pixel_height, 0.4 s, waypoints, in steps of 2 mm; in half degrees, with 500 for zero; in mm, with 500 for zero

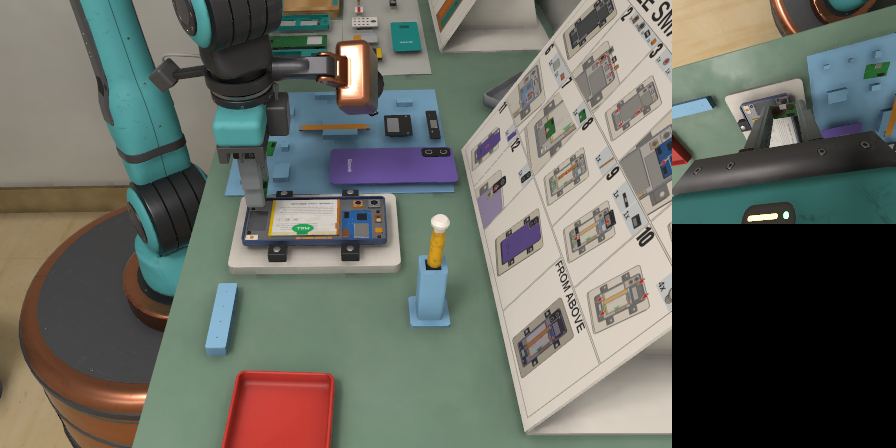R -107 447 582, 0 100 3, 2 -3 100, 33. Camera 1364, -2 66 75, 100 3 0

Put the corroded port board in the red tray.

R255177469500500500497
